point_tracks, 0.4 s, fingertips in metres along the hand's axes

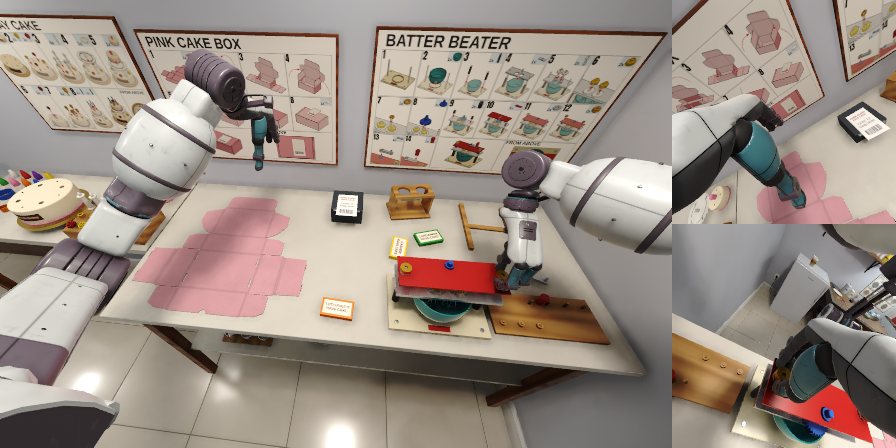R 414 123 644, 0 68 73, -19 72 -67, 22, tips 23 36 154, 34 79 155, 9 79 155. L -199 -212 746, 0 68 73, -12 72 -68, 119, tips 21 13 152, 30 -130 154, 6 -130 154. Base. Camera 748, 0 -68 -73
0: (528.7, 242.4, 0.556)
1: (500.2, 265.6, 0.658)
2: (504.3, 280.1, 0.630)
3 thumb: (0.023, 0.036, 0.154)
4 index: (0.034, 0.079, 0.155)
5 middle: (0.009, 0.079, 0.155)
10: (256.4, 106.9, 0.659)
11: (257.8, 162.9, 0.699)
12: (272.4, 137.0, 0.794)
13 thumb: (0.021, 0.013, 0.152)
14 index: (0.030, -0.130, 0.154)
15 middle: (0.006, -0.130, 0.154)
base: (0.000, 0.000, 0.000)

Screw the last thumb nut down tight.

0: (528.5, 242.9, 0.556)
1: (502.5, 269.3, 0.651)
2: (502.1, 277.2, 0.636)
3 thumb: (0.023, 0.055, 0.148)
4 index: (0.033, 0.071, 0.152)
5 middle: (0.008, 0.071, 0.151)
10: (256.3, 107.0, 0.659)
11: (257.8, 163.0, 0.699)
12: (272.4, 137.1, 0.793)
